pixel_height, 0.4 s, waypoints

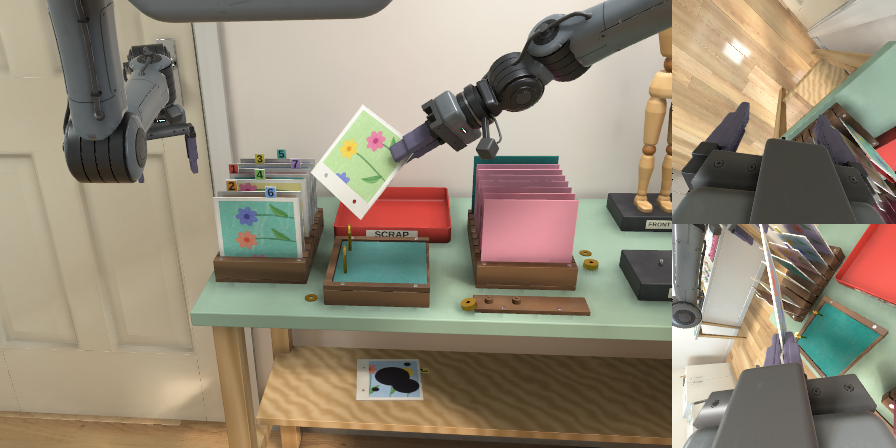R 91 363 1030, -81 56 15, 53 61 59, 6. L -351 452 1235, 0 100 0, 92 0 39, 94. Base. Camera 599, -2 43 90, 100 4 0

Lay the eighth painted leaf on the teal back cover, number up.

R409186191472540538494 L166169147500500500500 B500500500
